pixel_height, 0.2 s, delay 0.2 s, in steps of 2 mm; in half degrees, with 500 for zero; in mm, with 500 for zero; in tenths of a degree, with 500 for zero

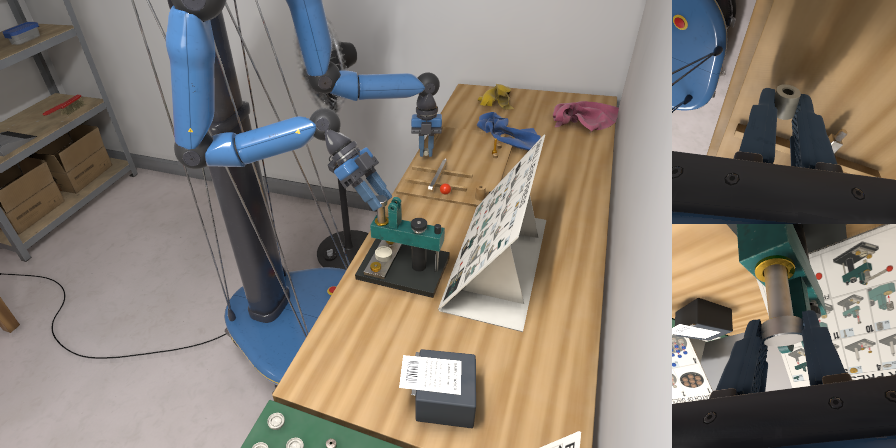R 36 730 1015, 53 73 -43, 63 0 78, 33. L 212 895 1497, -2 99 -11, 99 0 -16, 18. Base. Camera 1717, -6 61 79, 100 10 0

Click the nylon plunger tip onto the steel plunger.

R379199494500500500467 L428152409500500500483 B500500500
